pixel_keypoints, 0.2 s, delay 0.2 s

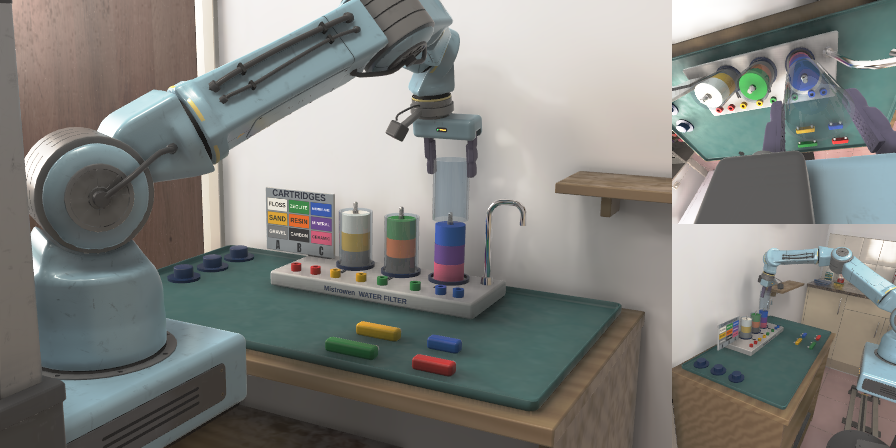R 164 -96 1432, 9 93 37, 86 11 -50, 58. Base. Camera 445, 0 -98 -22

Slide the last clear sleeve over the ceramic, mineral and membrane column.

R594315502578418501618424503 B500500500
